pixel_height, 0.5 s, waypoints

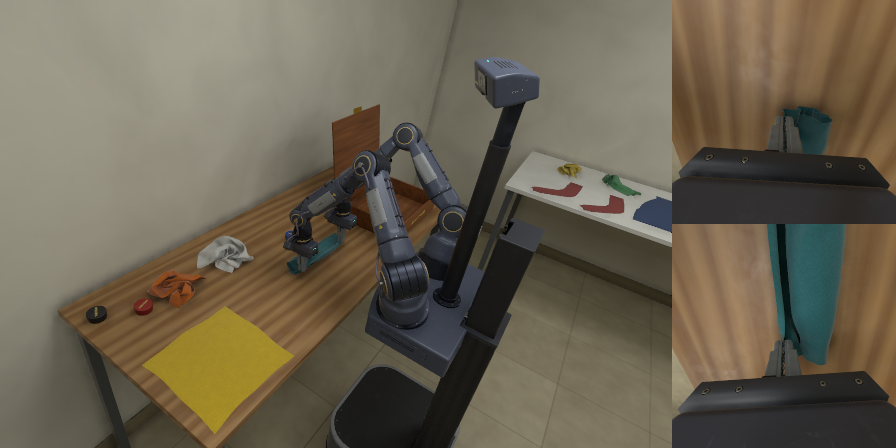R 125 967 1358, 8 100 -6, -81 10 58, 2. L -20 966 1158, 7 100 -5, -82 9 57, 2. Base. Camera 1006, 6 55 83, 99 -11 0

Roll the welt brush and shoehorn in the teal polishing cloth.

R335235047492500487501 L297262048491500486501 B500500500
